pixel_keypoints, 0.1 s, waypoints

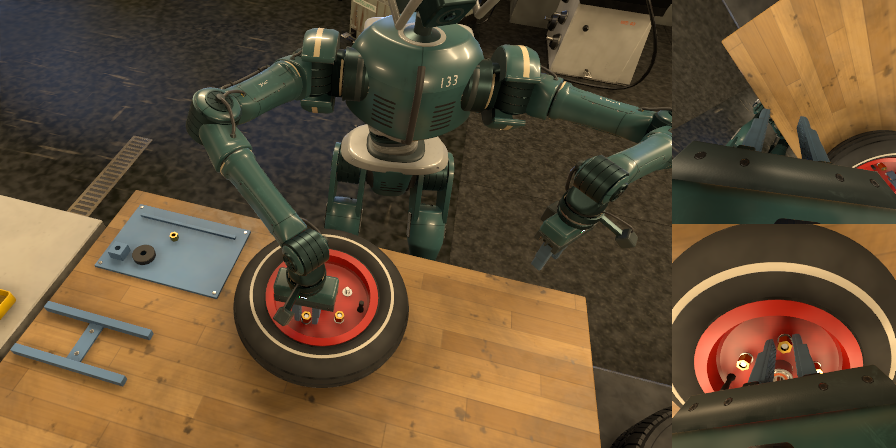R -58 181 912, -4 65 76, -98 -18 10, 24. L 407 64 890, -6 65 76, -82 40 -40, 39. Base. Camera 894, 5 -65 -76

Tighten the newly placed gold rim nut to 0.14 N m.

R470585500478625514461644487 L736487500 B500500500
